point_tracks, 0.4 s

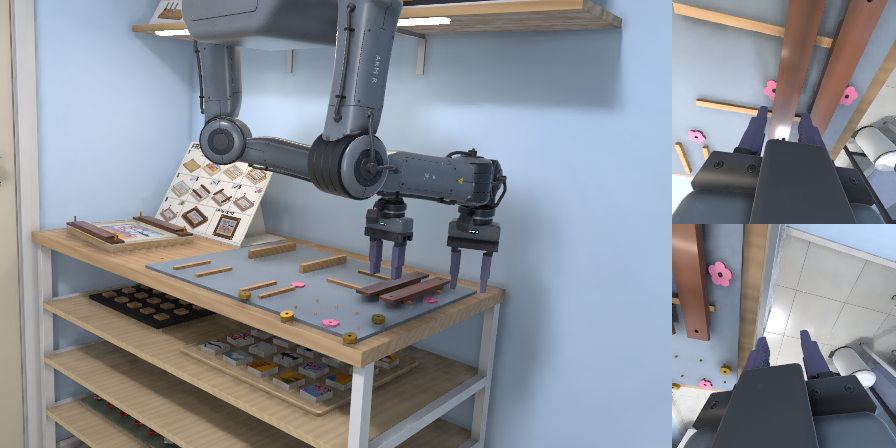R 258 116 1201, -7 98 19, 96 11 -25, 46. L 108 102 1350, -6 98 18, 77 16 -62, 46. Base. Camera 402, 6 -98 -18
0: (474.2, 222.1, 1.179)
1: (450.5, 280.3, 1.209)
2: (484.8, 284.9, 1.193)
10: (388.9, 215.8, 1.328)
11: (397.1, 273.0, 1.330)
12: (372.5, 266.7, 1.370)
base: (0.000, 0.000, 0.000)

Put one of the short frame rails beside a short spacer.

0: (474.2, 222.1, 1.179)
1: (450.6, 280.3, 1.209)
2: (484.8, 284.9, 1.193)
10: (388.0, 227.9, 1.332)
11: (396.2, 284.9, 1.334)
12: (371.7, 278.3, 1.374)
